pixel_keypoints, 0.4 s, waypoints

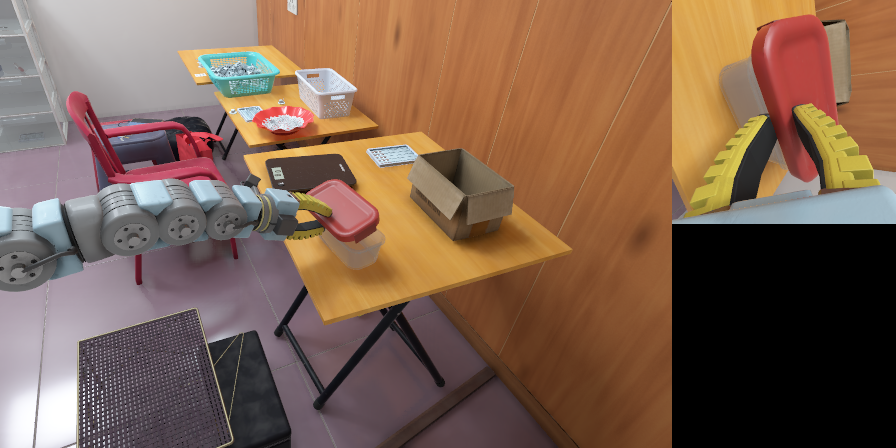R -26 -10 819, 74 6 67, 38 -86 -35, 18. Camera 574, 6 -80 -60

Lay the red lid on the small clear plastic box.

R437492490485506490491485492
